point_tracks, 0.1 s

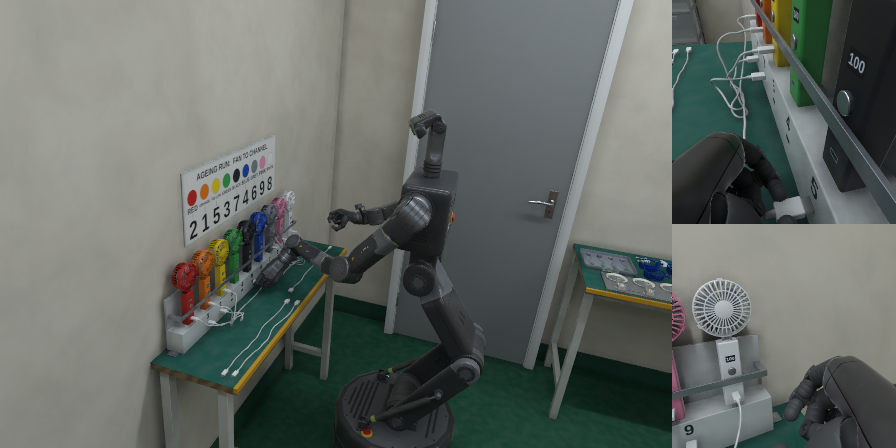R -28 9 2241, -78 61 14, -40 -66 64, 9, tips 17 29 106, 18 65 108, 6 43 74, -10 40 66, -21 39 59. L -319 239 1974, -62 65 44, 26 -35 90, 4, tips 18 -32 106, 19 -59 108, 6 -44 66, -10 -42 59, -21 -41 53. Base. Camera 1023, 7 -92 -38
0: (349.5, 208.8, 2.224)
1: (330.0, 227.1, 2.232)
2: (327.5, 222.8, 2.251)
3: (0.017, 0.029, 0.106)
4: (0.018, 0.065, 0.108)
5: (0.006, 0.043, 0.074)
6: (-0.010, 0.040, 0.066)
7: (-0.021, 0.039, 0.059)
10: (272.5, 264.3, 1.921)
11: (256.7, 281.2, 1.984)
12: (254.3, 284.0, 1.963)
13: (0.018, -0.032, 0.106)
14: (0.019, -0.059, 0.108)
15: (0.006, -0.044, 0.066)
16: (-0.010, -0.042, 0.059)
17: (-0.021, -0.041, 0.053)
base: (0.000, 0.000, 0.000)

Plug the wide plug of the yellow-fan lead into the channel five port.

0: (349.5, 208.8, 2.224)
1: (330.1, 227.1, 2.232)
2: (327.6, 222.8, 2.251)
3: (0.017, 0.030, 0.106)
4: (0.018, 0.065, 0.107)
10: (271.3, 264.0, 1.922)
11: (255.5, 281.0, 1.984)
12: (253.5, 283.4, 1.966)
13: (0.019, -0.043, 0.101)
14: (0.021, -0.046, 0.101)
15: (0.007, -0.044, 0.063)
16: (-0.010, -0.043, 0.057)
17: (-0.021, -0.042, 0.052)
